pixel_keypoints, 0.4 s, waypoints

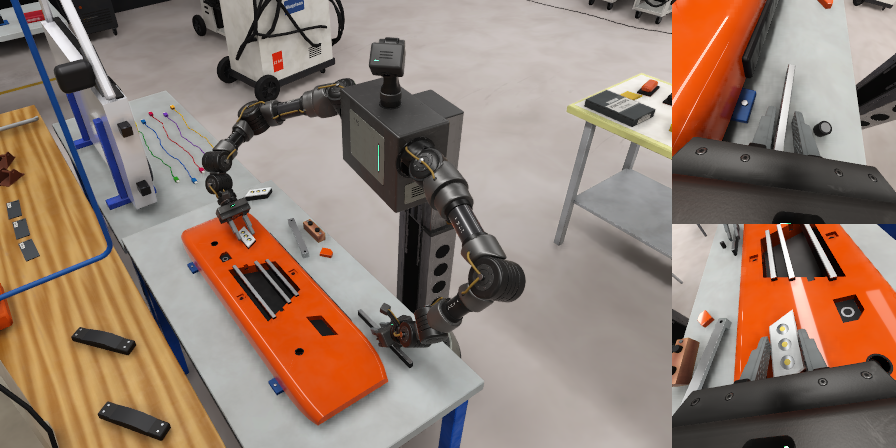R -317 36 1969, 48 86 -16, -83 38 -41, 39. L 130 317 1706, -41 9 91, 82 -39 41, 24. Base. Camera 1344, -4 -77 -63

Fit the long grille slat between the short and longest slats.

R394470500419508502400520498 L562659500544652497539656503 B500500500
